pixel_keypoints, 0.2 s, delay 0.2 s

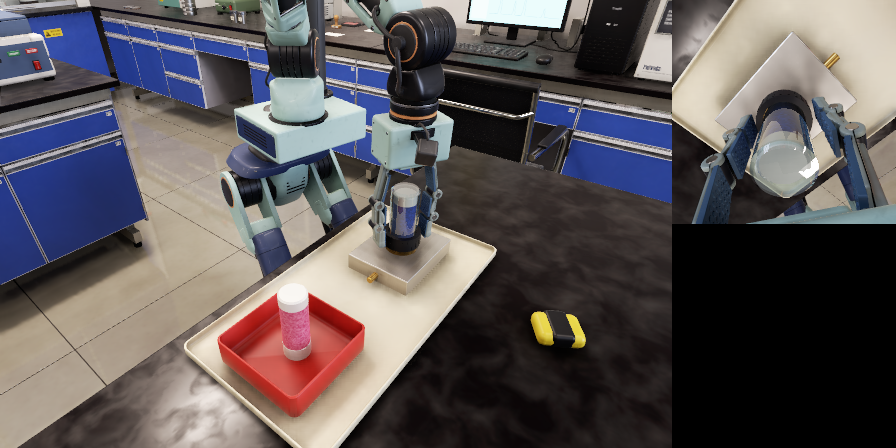R 106 7 670, 1 83 56, -94 20 -27, 67. Camera 445, -1 -83 -55

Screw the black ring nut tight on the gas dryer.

R571402500587495506542516494
